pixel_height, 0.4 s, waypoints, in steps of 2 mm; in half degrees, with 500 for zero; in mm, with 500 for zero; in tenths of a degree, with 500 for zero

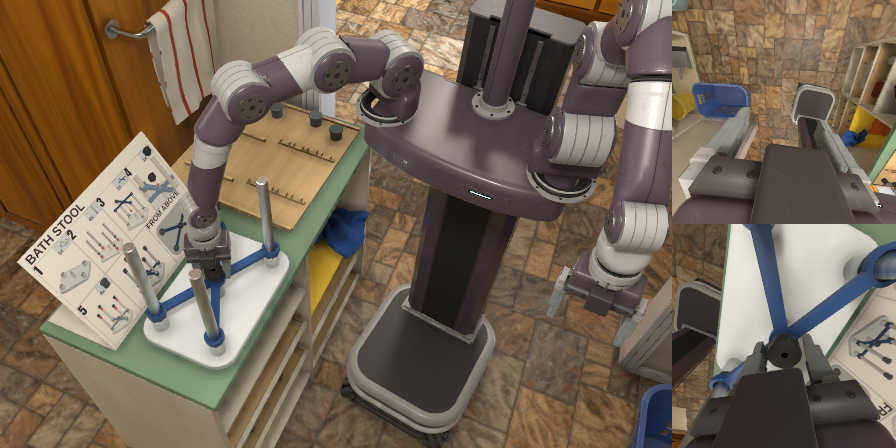R -269 1143 780, -1 100 -1, -99 -1 -12, 52. L 402 829 477, 2 100 -6, -85 5 52, 94. Base. Camera 2051, 1 78 63, 100 -1 0

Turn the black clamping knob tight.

R213271454501397500500 L586320611 B500500500
